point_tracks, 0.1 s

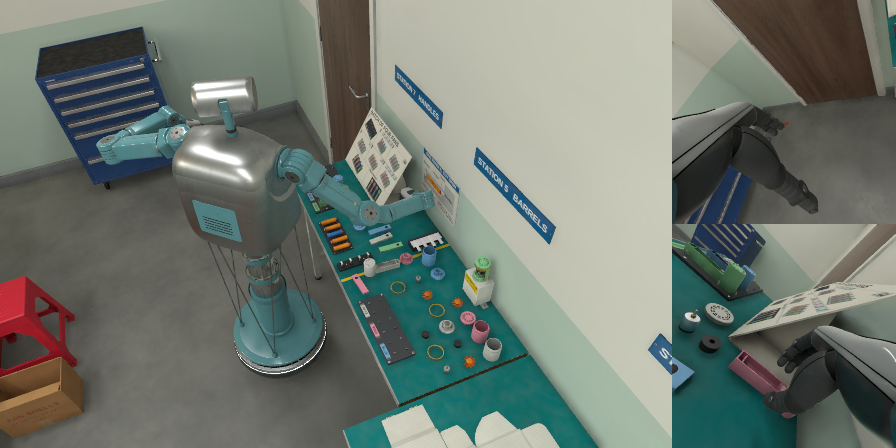R 299 -78 2123, -1 50 86, -32 -82 47, 42, tips 15 18 124, 21 75 125, 4 75 125. L -631 -382 2253, 7 70 71, -40 67 -62, 96, tips 15 12 123, 21 -106 124, 4 -106 125. Base. Camera 1536, -7 -70 -71
0: (407.9, 189.4, 2.019)
1: (406.9, 210.8, 2.108)
2: (401.4, 199.3, 2.137)
3: (0.015, 0.018, 0.124)
4: (0.021, 0.075, 0.125)
5: (0.004, 0.075, 0.125)
10: (190.1, 117.5, 2.168)
11: (190.2, 147.1, 2.217)
12: (204.7, 132.7, 2.289)
13: (0.015, 0.012, 0.123)
14: (0.021, -0.106, 0.124)
15: (0.004, -0.106, 0.125)
base: (0.000, 0.000, 0.000)

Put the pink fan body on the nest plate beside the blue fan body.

0: (407.5, 189.9, 2.024)
1: (406.5, 211.2, 2.114)
2: (401.0, 199.8, 2.143)
10: (190.2, 117.5, 2.168)
11: (190.2, 147.1, 2.217)
12: (204.7, 132.7, 2.289)
